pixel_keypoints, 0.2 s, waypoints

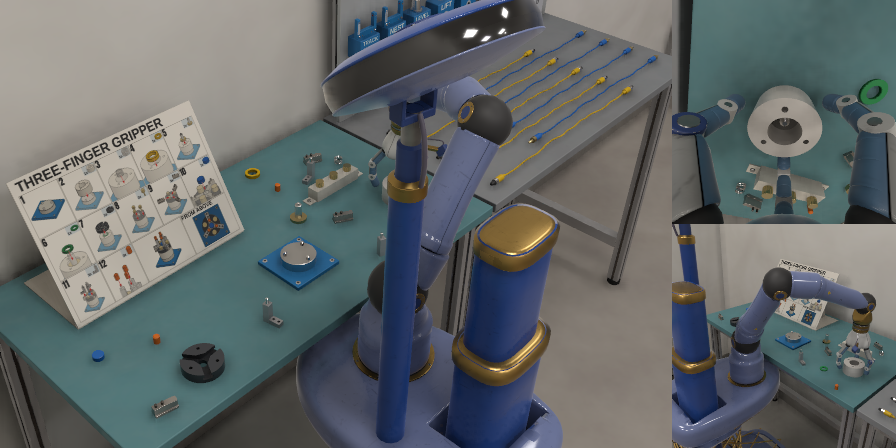R 146 -86 1991, -1 80 61, -75 39 -53, 97, tips 0 -57 147, 49 28 147, -49 28 147. Base. Camera 1170, 1 -80 -61

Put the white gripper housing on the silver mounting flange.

R566375500580429499545456501t500502500i499500500m501500500 B500500500
